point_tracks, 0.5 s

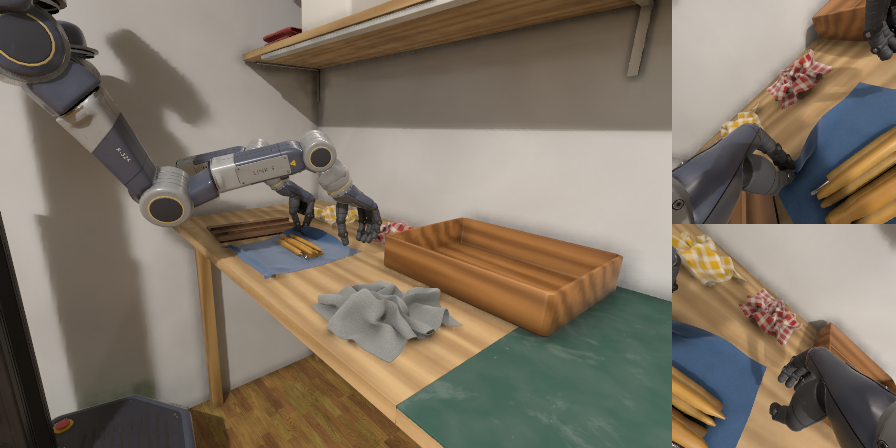R 41 32 846, -1 96 27, 78 -17 61, 30, tips 15 24 125, 21 69 125, 4 69 125, -13 70 122, -28 72 109. L -96 7 1026, 1 96 27, -86 14 -49, 0, tips 14 -38 125, 23 -48 125, 7 -49 126, -10 -43 56, -22 -42 51. Base. Camera 1070, 1 -96 -27
0: (353.4, 186.3, 0.814)
1: (344.3, 238.8, 0.831)
2: (360.2, 234.7, 0.862)
3: (0.015, 0.024, 0.125)
4: (0.021, 0.069, 0.125)
5: (0.004, 0.069, 0.125)
6: (-0.013, 0.070, 0.122)
7: (-0.028, 0.072, 0.109)
10: (300.1, 183.8, 0.994)
11: (298.4, 226.0, 1.022)
12: (304.7, 225.0, 1.031)
13: (0.014, -0.038, 0.125)
14: (0.023, -0.048, 0.125)
15: (0.007, -0.049, 0.126)
16: (-0.010, -0.043, 0.056)
17: (-0.022, -0.042, 0.051)
base: (0.000, 0.000, 0.000)

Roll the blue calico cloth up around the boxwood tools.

0: (352.3, 188.9, 0.828)
1: (342.3, 239.8, 0.851)
2: (360.7, 236.9, 0.871)
3: (0.015, 0.024, 0.124)
5: (0.004, 0.068, 0.125)
13: (0.017, -0.058, 0.117)
14: (0.020, -0.039, 0.121)
15: (0.005, -0.040, 0.121)
16: (-0.010, -0.042, 0.056)
17: (-0.021, -0.041, 0.052)
